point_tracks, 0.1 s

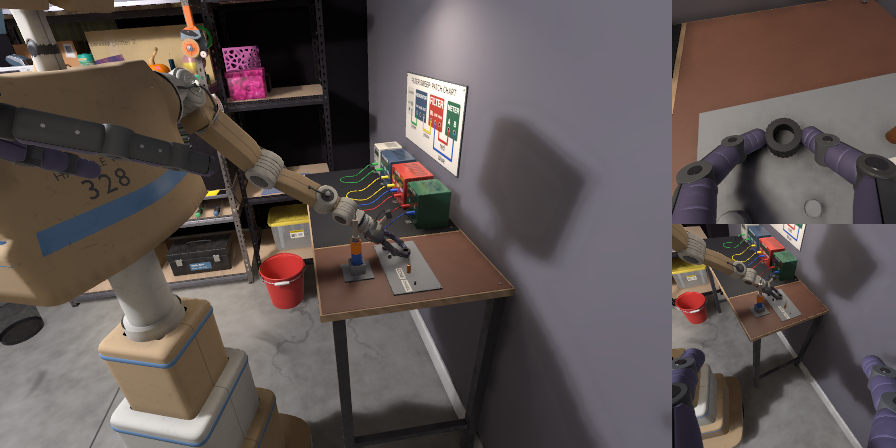R -163 -47 272, 45 10 89, 89 5 -46, 126, tips 0 -74 146, 0 74 147. L 220 86 1095, 82 53 22, -8 48 -87, 27, tips 0 22 147, 0 -22 147. Base. Camera 1468, -7 -88 -48
0: (-108.5, 102.1, 0.165)
1: (82.4, 167.1, 0.305)
2: (195.7, 161.9, 0.239)
3: (0.000, -0.074, 0.146)
4: (0.000, 0.074, 0.147)
10: (373.4, 229.9, 1.069)
11: (403.4, 253.5, 1.074)
12: (402.1, 245.5, 1.115)
13: (0.000, 0.022, 0.147)
14: (0.000, -0.022, 0.147)
base: (0.000, 0.000, 0.000)

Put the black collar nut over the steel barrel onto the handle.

0: (-108.6, 102.0, 0.165)
1: (82.4, 167.1, 0.305)
2: (195.6, 161.8, 0.239)
10: (373.4, 229.9, 1.069)
11: (403.2, 252.1, 1.082)
12: (402.3, 247.0, 1.108)
13: (0.000, 0.011, 0.142)
14: (0.000, -0.004, 0.140)
